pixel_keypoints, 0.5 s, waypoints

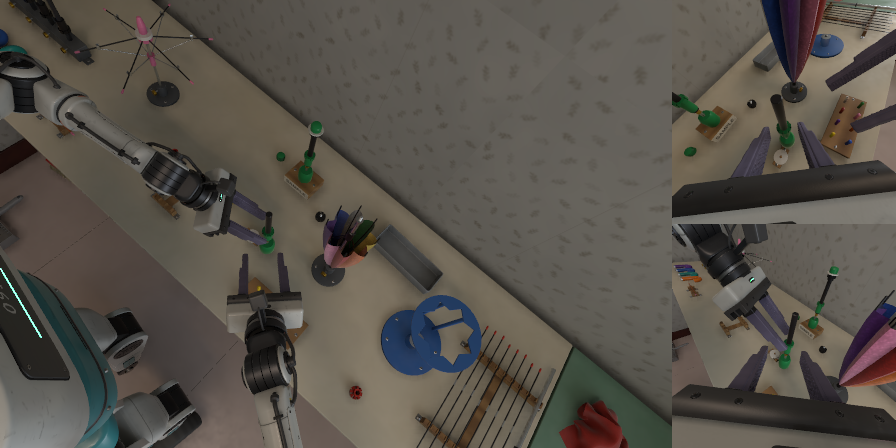R -151 77 769, -19 -56 81, 98 -1 21, 60. L -172 9 852, 48 38 79, -5 91 -40, 50. Base. Camera 935, 19 -39 -90

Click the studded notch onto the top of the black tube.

R428616500 L386446484421492501422469485
